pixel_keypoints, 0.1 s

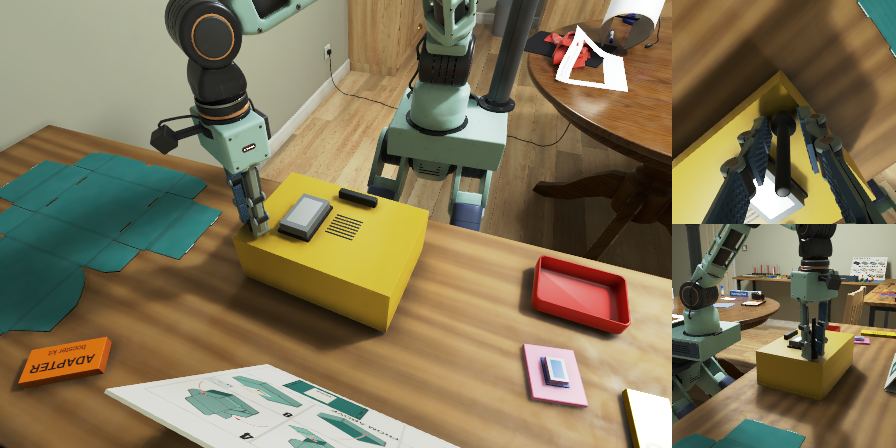R -134 -12 608, 3 71 71, -64 -53 56, 31. Base. Camera 545, -4 -71 -71

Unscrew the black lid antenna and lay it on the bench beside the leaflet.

R400393500419491515413482486 B500500500
